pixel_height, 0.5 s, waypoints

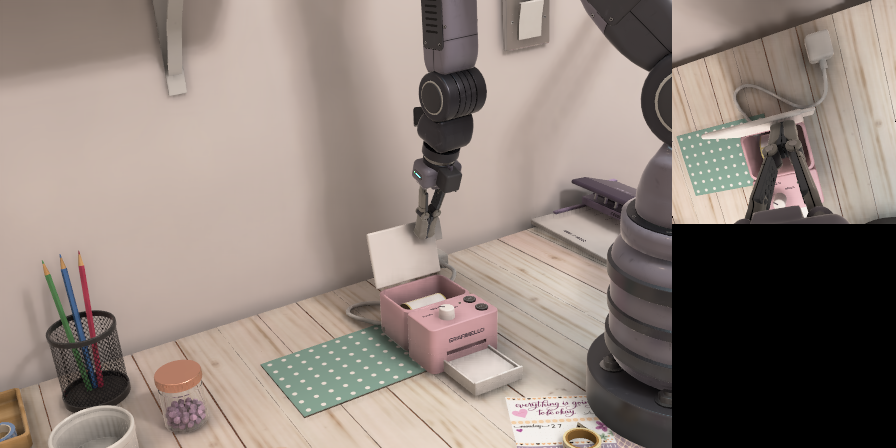R 79 404 971, -18 94 29, 90 4 44, 0. Camera 538, -4 37 93, 100 10 0

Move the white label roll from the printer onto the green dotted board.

R426235128501499500543
